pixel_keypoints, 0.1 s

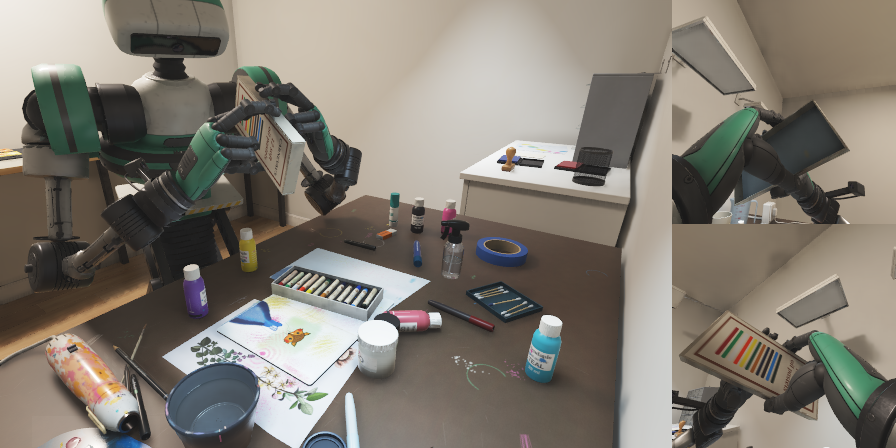R -107 -127 562, 82 -21 53, 24 -71 -66, 86, tips 15 -1 125, 24 100 126, 6 99 125, -10 43 56, -22 41 51. L -120 -159 596, -82 22 -52, -23 72 66, 96, tips 15 12 123, 24 -106 124, 6 -107 125, -10 -41 65, -22 -39 60. Base. Camera 406, 0 -93 -37

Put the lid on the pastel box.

R347386500425410492432334509t500511501i500497501m500495500r500500500l501499501 L489342503t500500500i500500500m500500500r500501501l500500500 B500500500
